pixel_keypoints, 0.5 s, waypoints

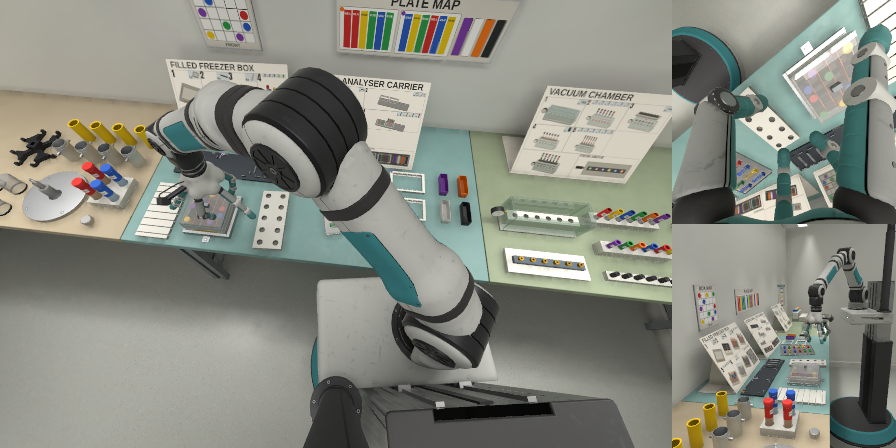R -331 -61 771, -3 45 89, 12 -88 45, 70, tips 0 -43 147, 108 -35 134, 25 35 146, -25 34 146, -113 -37 129. Base. Camera 855, 0 -45 -89

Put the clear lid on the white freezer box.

done
